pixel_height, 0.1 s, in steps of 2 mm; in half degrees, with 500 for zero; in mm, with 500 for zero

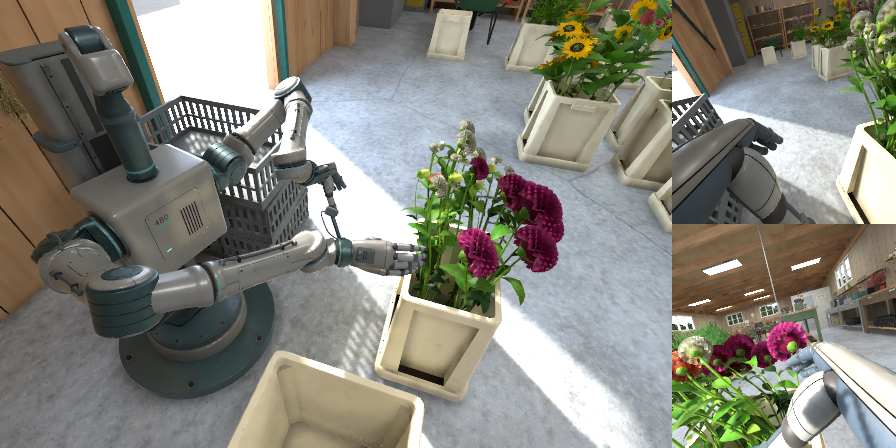R 164 574 542, 66 48 58, 75 -34 -57, 93, tips 15 -13 121, 21 107 117, 4 108 121, -12 108 118, -28 105 96. L 22 591 742, 44 90 -8, -18 0 -98, 93, tips 15 10 122, 21 -103 119, 4 -105 123, -13 -106 119, -28 -102 98. Camera 1146, 2 68 73, 100 -2 0

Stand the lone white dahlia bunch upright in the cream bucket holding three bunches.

done
